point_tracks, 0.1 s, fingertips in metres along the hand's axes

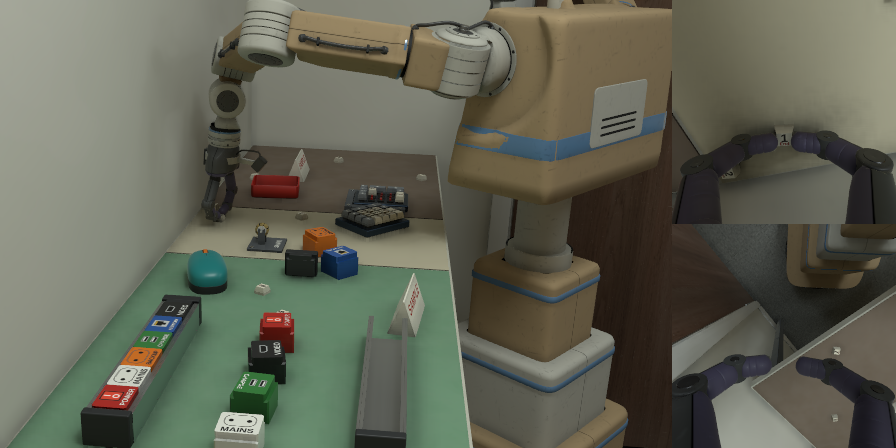R 361 -300 1878, -3 95 32, -70 20 -68, 20, tips 0 -19 130, 0 18 130. L -224 -11 1571, -11 93 34, -29 30 -91, 11, tips 0 14 129, 0 -13 130. Base. Camera 1355, 4 -95 -32
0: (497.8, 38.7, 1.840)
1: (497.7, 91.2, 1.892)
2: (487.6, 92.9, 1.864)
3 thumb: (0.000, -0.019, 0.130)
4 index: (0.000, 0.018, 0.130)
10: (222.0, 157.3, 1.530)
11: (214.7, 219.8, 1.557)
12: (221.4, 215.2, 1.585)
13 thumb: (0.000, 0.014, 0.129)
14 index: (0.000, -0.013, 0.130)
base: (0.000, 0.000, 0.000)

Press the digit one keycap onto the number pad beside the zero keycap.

0: (497.9, 38.6, 1.840)
1: (497.9, 91.2, 1.892)
2: (487.7, 92.8, 1.864)
10: (222.2, 157.1, 1.529)
11: (216.0, 218.9, 1.561)
12: (220.4, 215.8, 1.579)
13 thumb: (0.000, 0.009, 0.127)
14 index: (0.000, -0.007, 0.126)
